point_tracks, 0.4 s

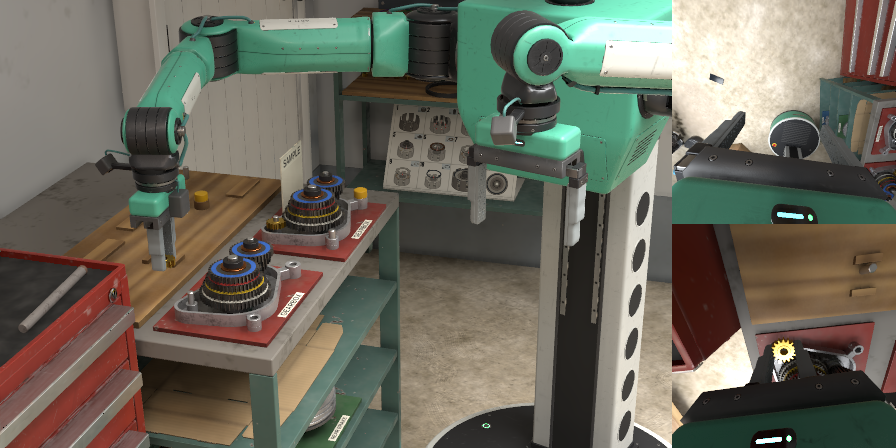R -268 52 1744, 2 91 41, 26 -40 88, 29. L 219 -2 1306, 3 91 40, -81 -21 55, 110. Base. Camera 836, -3 -92 -40
0: (155.9, 185.1, 1.695)
1: (156.5, 263.3, 1.722)
2: (169.0, 249.9, 1.765)
10: (526.5, 123.8, 1.258)
11: (473.9, 210.2, 1.342)
12: (574.7, 233.6, 1.271)
base: (0.000, 0.000, 0.000)

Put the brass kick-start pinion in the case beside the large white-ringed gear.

0: (177.3, 187.9, 1.672)
1: (183.2, 263.2, 1.711)
2: (184.5, 257.6, 1.729)
10: (527.0, 123.8, 1.258)
11: (474.2, 210.2, 1.341)
12: (575.0, 233.6, 1.271)
